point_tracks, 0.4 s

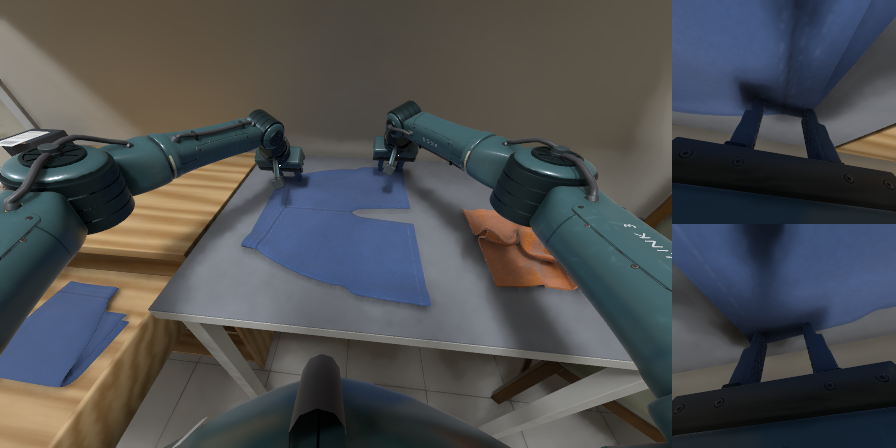R 161 -173 717, 6 26 96, -100 -6 8, 43. L -133 -137 681, 6 26 96, -99 -8 8, 44. Base. Head -3 41. Camera 538, 0 -75 -66
0: (395.6, 142.7, 0.602)
1: (398.7, 166.5, 0.715)
2: (377.6, 165.6, 0.720)
10: (276.7, 152.7, 0.566)
11: (278.1, 174.7, 0.684)
12: (299.9, 176.0, 0.679)
base: (0.000, 0.000, 0.000)
head: (-0.052, 0.722)

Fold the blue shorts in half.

0: (395.3, 143.7, 0.604)
1: (399.0, 167.3, 0.717)
2: (377.0, 166.3, 0.723)
10: (277.0, 154.0, 0.568)
11: (278.3, 175.7, 0.686)
12: (300.0, 177.0, 0.681)
